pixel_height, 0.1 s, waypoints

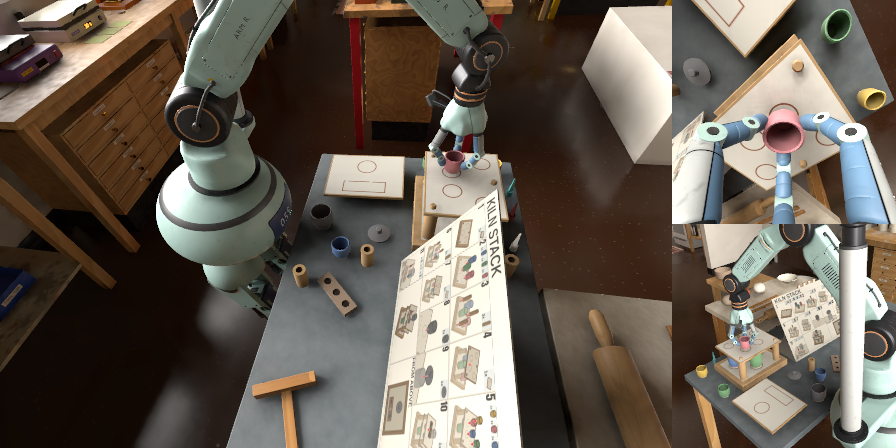R 233 535 636, 0 100 0, 99 0 16, 40, tips 0 -29 146, 24 14 146, -23 13 146. Base. Camera 705, -7 76 65, 100 9 0

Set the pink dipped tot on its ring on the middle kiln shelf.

R453158169500500500485t500507498i489494496m510493496 B499500500
